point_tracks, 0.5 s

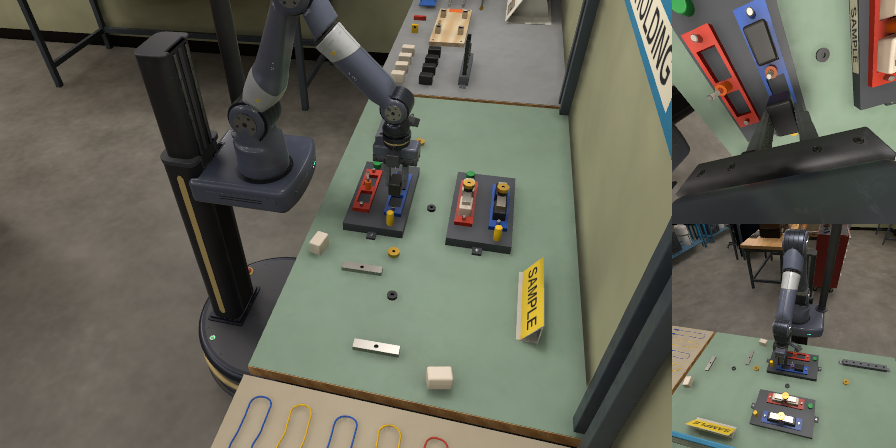R 156 -109 1384, 7 74 67, 95 16 -27, 31. Base. Camera 1816, -6 -74 -67
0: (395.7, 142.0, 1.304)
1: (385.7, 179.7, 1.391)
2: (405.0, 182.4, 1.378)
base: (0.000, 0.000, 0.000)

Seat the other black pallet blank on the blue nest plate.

0: (395.5, 144.1, 1.324)
1: (387.1, 181.3, 1.410)
2: (402.9, 183.2, 1.400)
